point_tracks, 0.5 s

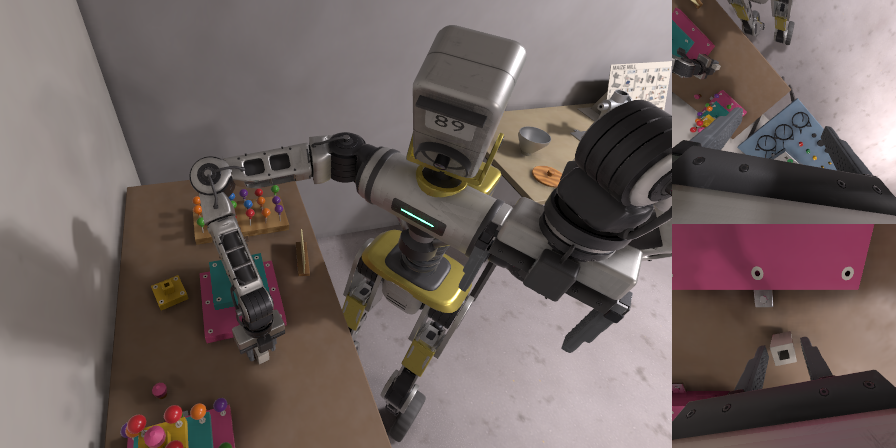R -186 316 970, -8 70 71, 86 -31 40, 46. L 203 94 434, -9 70 71, 80 48 -37, 110. Base. Camera 962, 9 -70 -71
0: (257.6, 325.0, 0.884)
1: (248.0, 355.4, 0.957)
2: (272.7, 343.7, 0.983)
10: (573.3, 234.2, 0.348)
11: (576.7, 341.1, 0.410)
12: (463.5, 276.1, 0.458)
base: (0.000, 0.000, 0.000)

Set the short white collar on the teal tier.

0: (257.2, 323.1, 0.879)
1: (256.4, 349.6, 0.960)
2: (264.1, 346.0, 0.968)
10: (573.3, 234.1, 0.348)
11: (576.7, 341.1, 0.410)
12: (463.4, 276.1, 0.458)
